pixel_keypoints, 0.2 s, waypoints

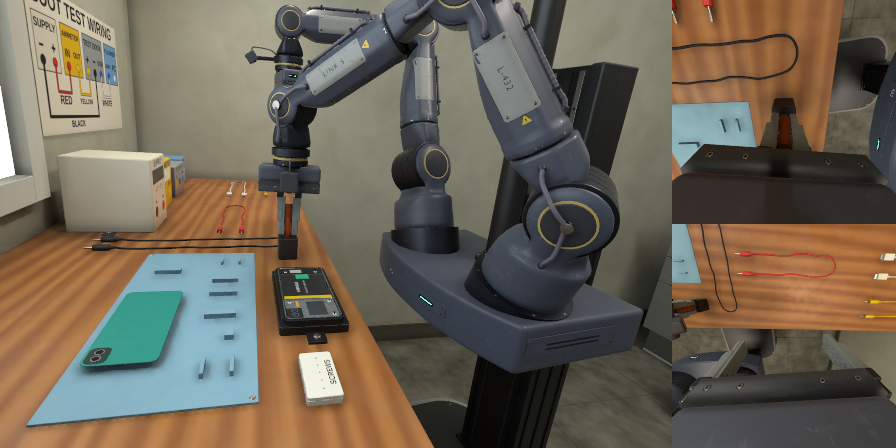R -124 -250 909, -7 96 27, -32 -28 90, 110. L -93 7 707, -7 96 27, 99 4 11, 14. Camera 1085, 7 -96 -27

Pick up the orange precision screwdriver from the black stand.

R451272500455350500445348500 L454408499457501498447500500
